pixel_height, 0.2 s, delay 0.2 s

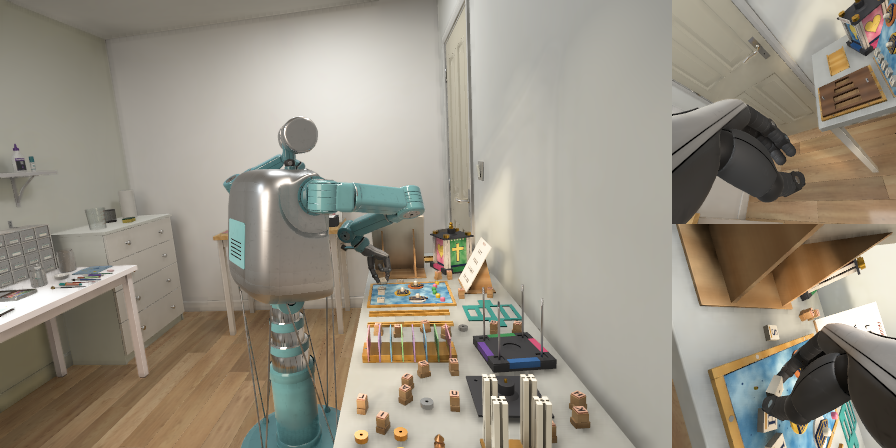R 138 466 1433, 10 95 -31, 95 0 31, 10, tips 15 28 125, 16 63 126, 6 44 69. L -115 173 1865, 0 100 0, -94 0 -35, 20, tips 15 -29 124, 21 -64 125, 4 -64 125. Base. Camera 507, -1 17 99, 100 8 0

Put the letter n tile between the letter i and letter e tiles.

R384278041523484511490t500505499i501494499m500500500 L314195333500500500501t500500500i500500500m500499500 B500500500
